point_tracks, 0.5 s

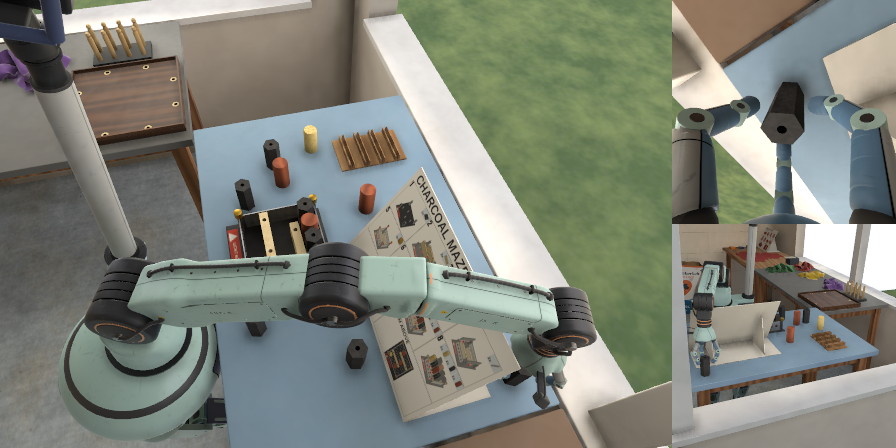R 372 284 844, 11 57 82, -73 -51 46, 56, tips 0 -36 146, 31 18 146, -31 18 146. Base. Camera 932, 1 -55 -84
0: (539.3, 345.8, 0.746)
1: (540.5, 378.8, 0.827)
2: (505.0, 353.3, 0.862)
3: (0.000, -0.036, 0.146)
4: (0.031, 0.018, 0.146)
5: (-0.031, 0.018, 0.146)
base: (0.000, 0.000, 0.000)

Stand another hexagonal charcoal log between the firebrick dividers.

0: (539.2, 345.8, 0.746)
1: (531.8, 372.6, 0.835)
2: (513.1, 359.2, 0.853)
3: (0.000, -0.023, 0.146)
4: (0.021, 0.012, 0.146)
5: (-0.021, 0.012, 0.146)
